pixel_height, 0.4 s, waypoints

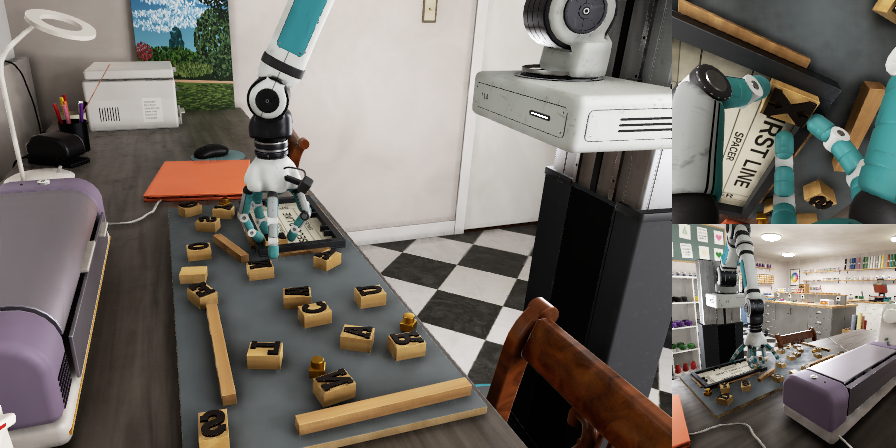R -111 393 932, 1 100 0, -98 1 22, 43, tips 0 -31 147, 105 -34 135, 17 24 147, -16 22 146, -105 -34 135. Base. Camera 436, 0 37 93, 100 -1 0

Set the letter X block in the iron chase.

R274231043500500500508t500497500i500500500m502504500r498503500l500500500
